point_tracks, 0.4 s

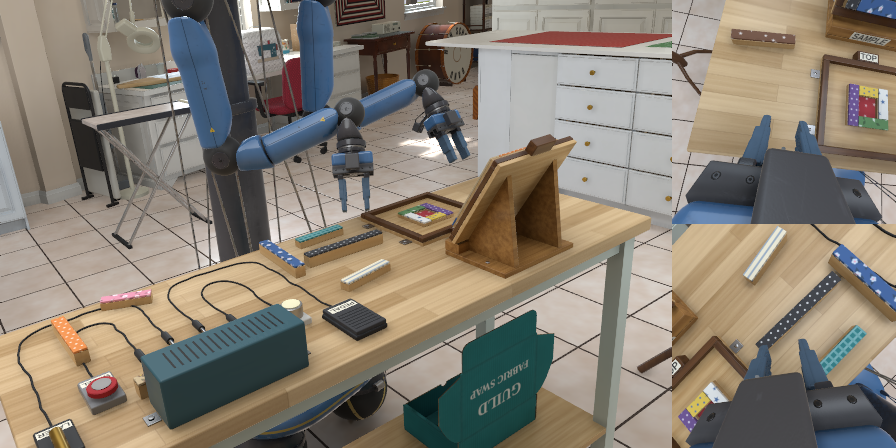R 46 -42 1456, 7 99 -14, -100 7 4, 41. L 332 -186 1705, 38 91 -15, -83 26 -50, 37. Camera 585, -8 -93 -36
0: (351.0, 154.6, 1.473)
1: (367.8, 203.9, 1.455)
2: (341.5, 205.8, 1.458)
10: (439.4, 115.4, 1.723)
11: (449.5, 156.8, 1.691)
12: (464.9, 152.4, 1.719)

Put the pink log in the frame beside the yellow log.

0: (320.3, 161.9, 1.426)
1: (328.3, 214.5, 1.400)
2: (302.8, 213.5, 1.420)
10: (439.5, 115.4, 1.723)
11: (449.6, 156.8, 1.691)
12: (464.9, 152.4, 1.719)
